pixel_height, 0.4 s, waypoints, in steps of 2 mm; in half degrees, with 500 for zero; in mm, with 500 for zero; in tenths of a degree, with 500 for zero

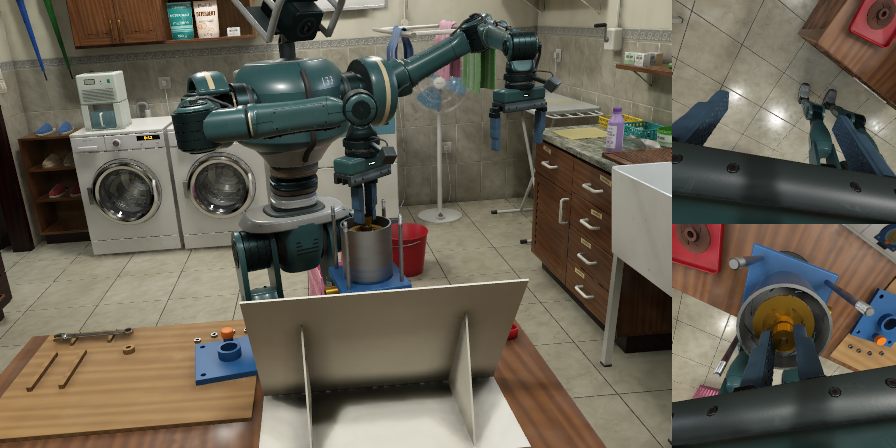R 34 368 1109, 0 100 0, -71 0 -70, 21. L 396 295 1357, 0 100 0, -91 0 -41, 110. Base. Camera 1463, -2 33 95, 100 6 0

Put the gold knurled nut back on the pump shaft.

R364215547501594500479 L516140584 B500500500
